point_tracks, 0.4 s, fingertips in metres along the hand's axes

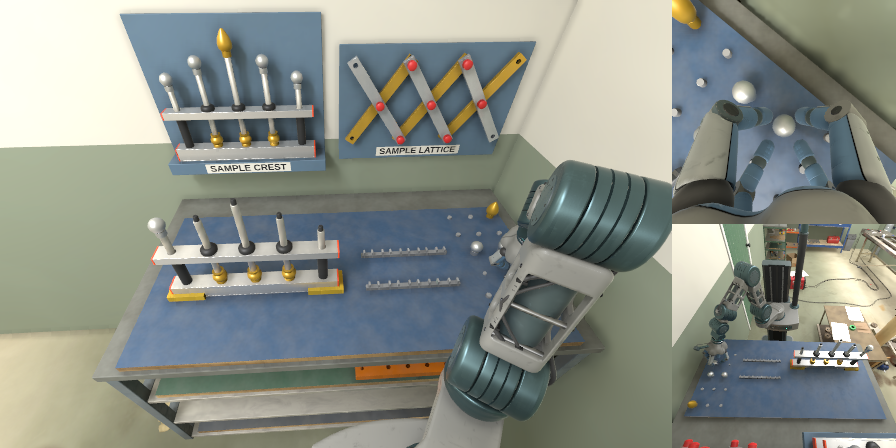R 478 102 791, 32 46 83, 2 87 -49, 46, tips 0 -33 157, 33 0 157, 0 32 157, -32 0 157. Base. Head -4 43. Camera 683, 0 -73 -68
0: (527.3, 243.7, 0.691)
1: (513.7, 250.5, 0.807)
2: (521.7, 274.1, 0.775)
3 thumb: (0.000, -0.033, 0.157)
4 index: (0.033, 0.000, 0.157)
5 middle: (0.000, 0.032, 0.157)
6 ring: (-0.032, 0.000, 0.157)
base: (0.000, 0.000, 0.000)
head: (-0.064, 0.749)

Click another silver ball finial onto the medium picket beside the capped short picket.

0: (525.8, 246.4, 0.705)
1: (512.7, 252.5, 0.821)
2: (520.6, 276.0, 0.788)
4 index: (0.033, 0.000, 0.158)
5 middle: (0.000, 0.033, 0.157)
6 ring: (-0.033, 0.000, 0.157)
